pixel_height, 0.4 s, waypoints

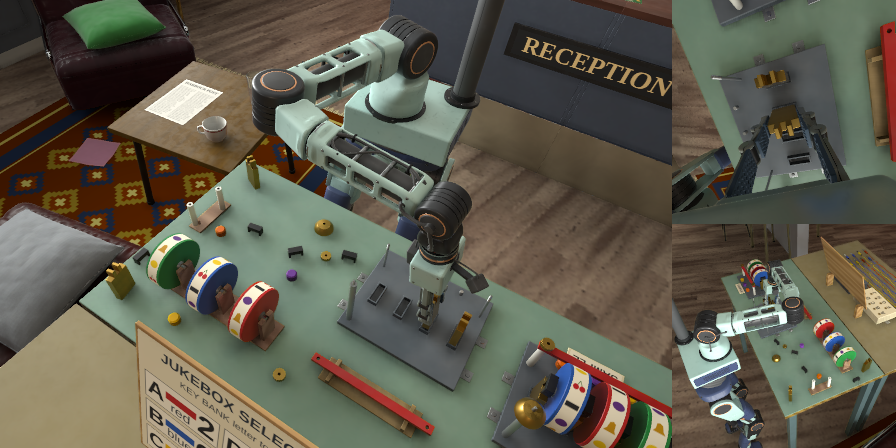R 227 768 452, 15 99 1, -54 9 -84, 45. Base. Camera 855, 4 76 65, 100 -5 0

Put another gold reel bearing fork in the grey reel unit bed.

R429305085501499501490 B500500500
